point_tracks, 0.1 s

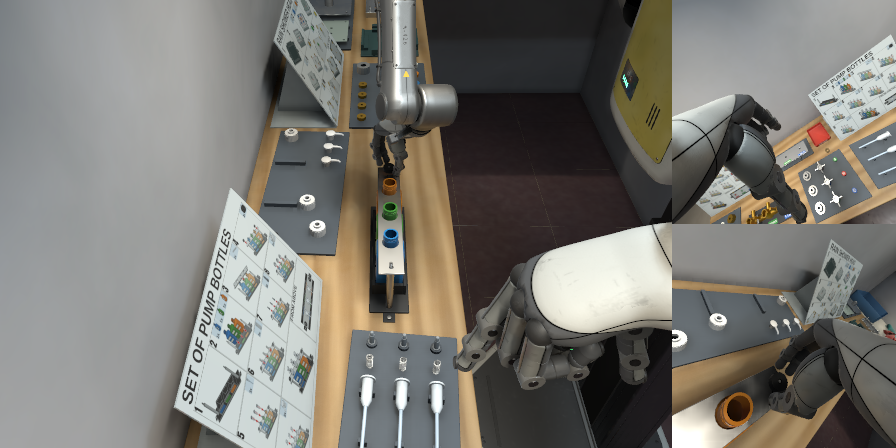R 118 -130 1218, 4 71 71, -51 -59 62, 33, tips 15 26 134, 25 75 135, 6 76 135, -11 44 71. L 160 102 417, 4 71 70, 100 0 -6, 74, tips 9 10 133, 16 -112 134, 6 -47 80, -11 -44 72. Base. Camera 1760, -4 -71 -70
0: (389.8, 118.0, 1.133)
1: (395.3, 170.2, 1.202)
2: (381.6, 157.5, 1.235)
3: (0.015, 0.026, 0.134)
4: (0.025, 0.075, 0.135)
5: (0.006, 0.076, 0.135)
6: (-0.011, 0.044, 0.071)
10: (592.3, 251.0, 0.333)
11: (610.5, 359.3, 0.414)
12: (483.6, 357.3, 0.420)
13: (0.009, 0.010, 0.133)
14: (0.016, -0.112, 0.134)
15: (0.006, -0.047, 0.080)
16: (-0.011, -0.044, 0.072)
base: (0.000, 0.000, 0.000)

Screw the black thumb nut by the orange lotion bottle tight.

0: (389.8, 118.0, 1.133)
1: (394.5, 169.5, 1.204)
2: (382.4, 158.2, 1.233)
3: (0.016, 0.031, 0.134)
4: (0.025, 0.071, 0.135)
5: (0.006, 0.072, 0.135)
6: (-0.011, 0.044, 0.070)
10: (592.2, 250.9, 0.333)
11: (610.3, 359.4, 0.414)
12: (483.6, 357.3, 0.420)
14: (0.017, -0.113, 0.135)
15: (0.006, -0.047, 0.081)
